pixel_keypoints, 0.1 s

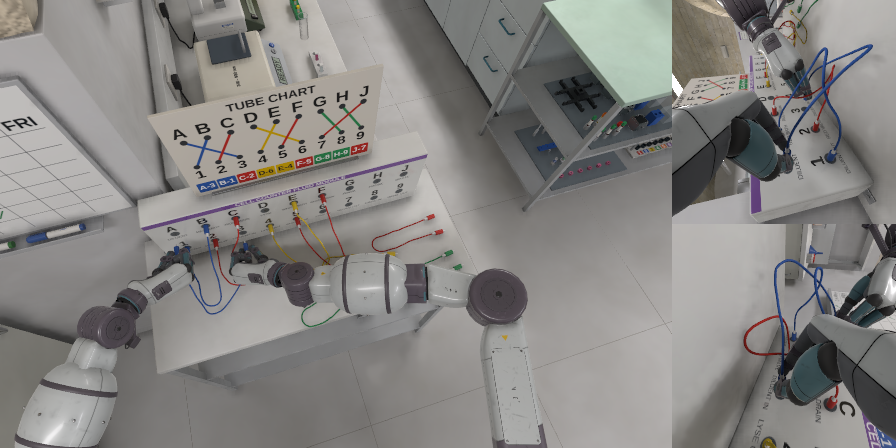R -257 79 1135, -29 -52 81, -95 25 -18, 1, tips 21 41 153, 25 70 155, 9 56 78. L -413 80 1027, -23 -53 82, -95 29 -8, 0, tips 21 -44 153, 24 -73 155, 9 -55 81. Base. Camera 2002, 0 -44 -90

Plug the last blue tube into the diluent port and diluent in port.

R415577500413538500408540501t501511497i502489497m500500500 L336590500336547500347542500t501494498i501506499m500500500 B500500500
